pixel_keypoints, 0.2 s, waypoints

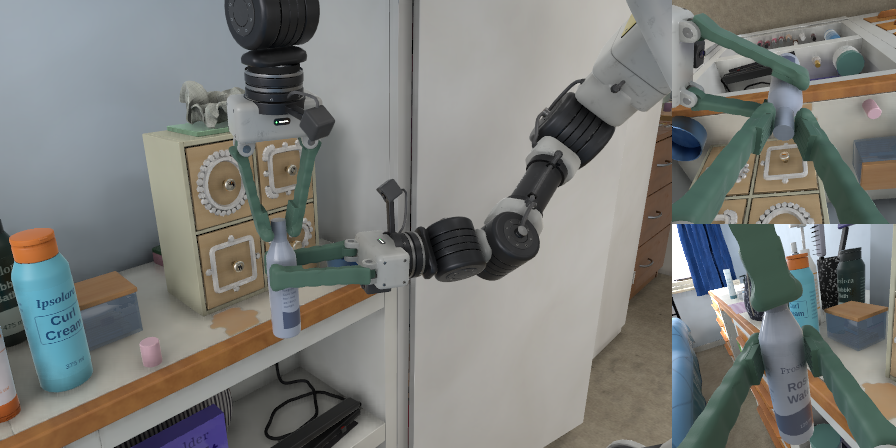R -74 59 660, -96 9 -26, -27 -31 91, 30. L -72 2 642, -3 88 47, -92 17 -36, 18. Camera 1126, -4 -94 -33

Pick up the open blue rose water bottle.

R530552499444575507440558491 L438362501421505496462495505
